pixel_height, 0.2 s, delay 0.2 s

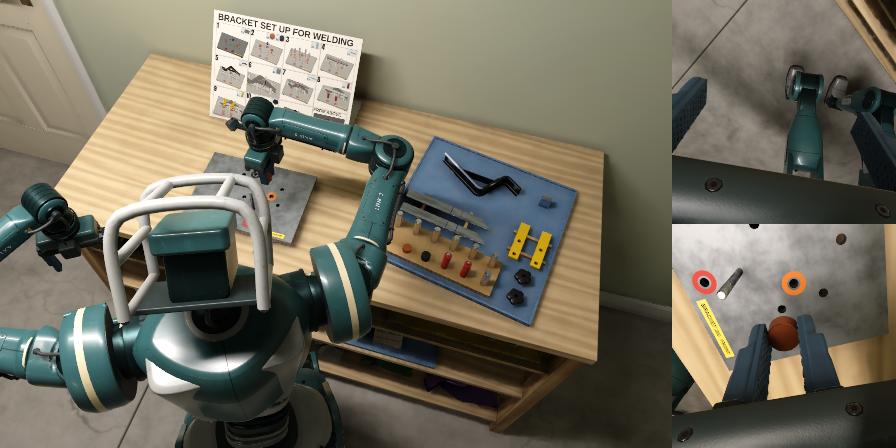R -157 1066 830, 0 100 -1, 34 1 94, 22. L -532 1044 581, 0 100 0, 96 0 29, 110. Base. Camera 1200, 1 84 54, 100 -1 0

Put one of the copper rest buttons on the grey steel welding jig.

R228163127502494501478 L085258156500500500500
